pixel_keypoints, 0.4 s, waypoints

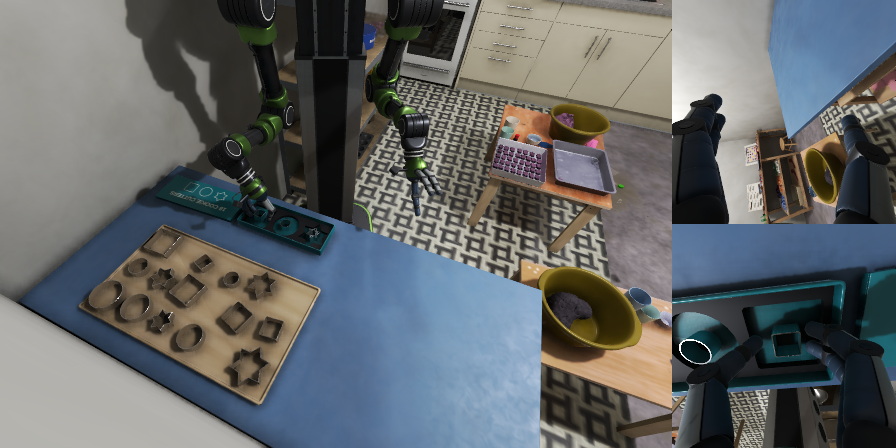R -255 -34 1044, -1 64 77, -91 -33 26, 47, tips 0 -32 146, 12 31 147, -12 32 147. L 267 -66 932, 16 92 -35, -7 36 93, 126, tips 0 75 145, 12 -74 147, -12 -74 147. Base. Camera 1612, 1 -64 -77

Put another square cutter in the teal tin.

R413436467430482468410471472t500500500i500502499m500501500 L577414500 B500500500
